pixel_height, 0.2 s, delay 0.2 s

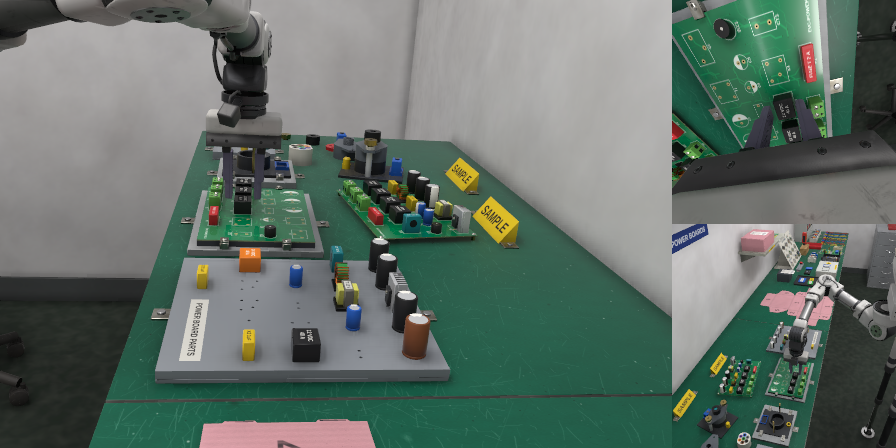R -124 301 962, 0 100 0, -100 0 -10, 33. Base. Camera 342, 2 34 94, 100 -7 0

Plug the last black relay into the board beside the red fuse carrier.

R250199049500560501500 B500500500
